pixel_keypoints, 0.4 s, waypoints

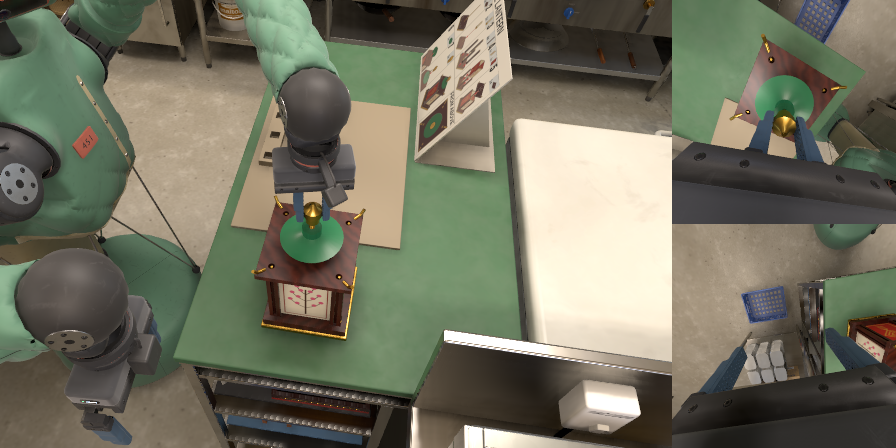R -237 190 622, -5 60 80, 7 -79 60, 110. L -36 -19 803, -5 61 79, -99 6 -11, 29. Base. Camera 896, 4 -60 -80

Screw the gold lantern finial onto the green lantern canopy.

R270672500283821500316661500 L476402505469484507482483503 B500500500
